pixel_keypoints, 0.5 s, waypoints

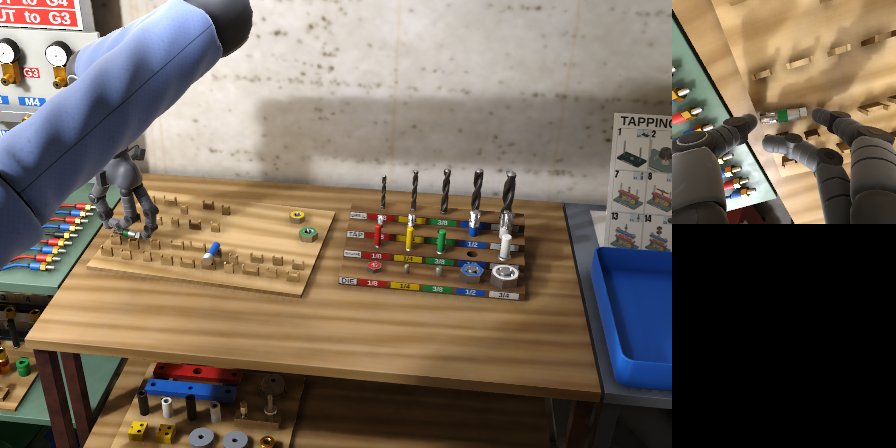R -447 6 1741, -1 85 53, 85 29 -44, 40, tips 0 -47 177, 15 45 178, -15 -15 154. Base. Camera 967, 1 -85 -53

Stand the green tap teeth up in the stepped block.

R282432502281501501298511503t500510500i500492500m500500500
